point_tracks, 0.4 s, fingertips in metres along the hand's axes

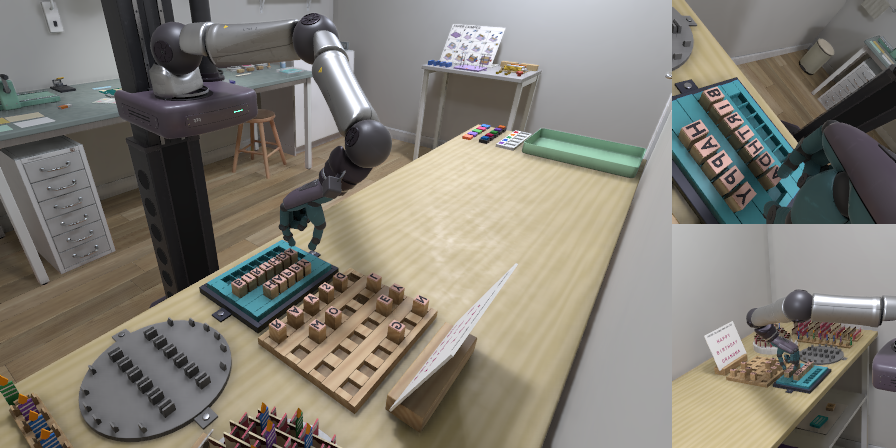R -66 35 774, -3 86 51, -95 -18 25, 14, tips 15 26 124, 15 68 126, 7 44 73, -10 41 63, -22 40 58. Camera 503, 2 -86 -51
0: (299.9, 184.4, 0.713)
1: (309.3, 242.7, 0.769)
2: (292.8, 239.3, 0.778)
3 thumb: (0.015, 0.026, 0.124)
4 index: (0.015, 0.068, 0.126)
5 middle: (0.007, 0.044, 0.073)
6 ring: (-0.010, 0.041, 0.063)
7 little: (-0.022, 0.040, 0.058)

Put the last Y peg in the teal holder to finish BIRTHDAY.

0: (325.3, 190.0, 0.694)
1: (332.8, 246.1, 0.760)
2: (316.0, 249.7, 0.748)
3 thumb: (0.015, 0.027, 0.124)
5 middle: (0.007, 0.044, 0.074)
6 ring: (-0.010, 0.041, 0.065)
7 little: (-0.021, 0.040, 0.059)
